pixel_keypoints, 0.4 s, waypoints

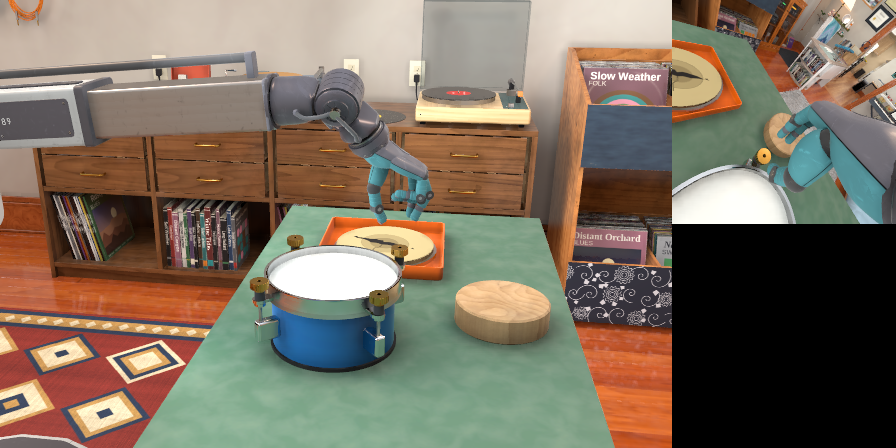R 102 -17 1174, -1 94 35, 93 -12 34, 40, tips 15 20 122, 23 75 123, 7 75 122, -9 31 78, -18 32 70. Base. Camera 592, 0 -94 -35

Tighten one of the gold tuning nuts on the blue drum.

R566395509549503508577495510t500500500i500500500m500500500r500499499l500500501 B500500500
